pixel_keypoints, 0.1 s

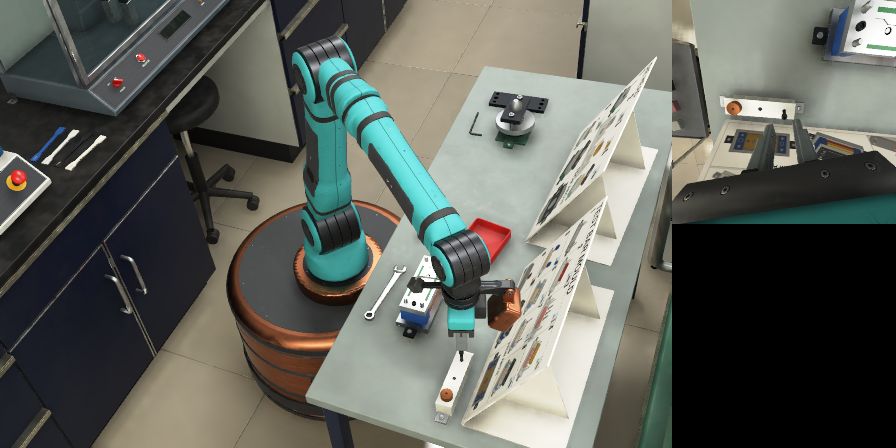R 241 219 1559, 12 71 70, 11 -71 70, 24. Camera 1370, -13 -71 -69

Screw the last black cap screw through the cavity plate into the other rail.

R623609501624683501624655501
